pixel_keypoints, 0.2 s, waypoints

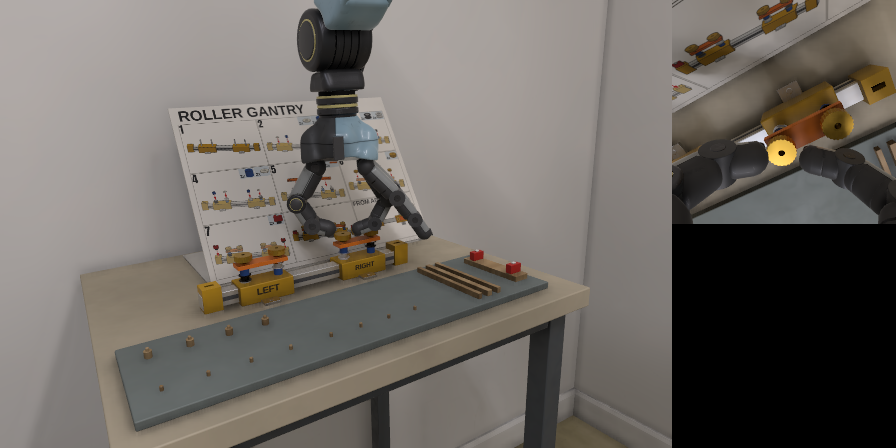R 12 14 741, 5 96 26, 100 -5 -4, 23, tips 0 -24 158, 30 115 165, 0 22 161, -30 117 163. Camera 272, -5 -97 -26

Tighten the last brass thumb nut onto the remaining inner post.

R502395503494515492517509512t500500500i500509493m500500499r500506495
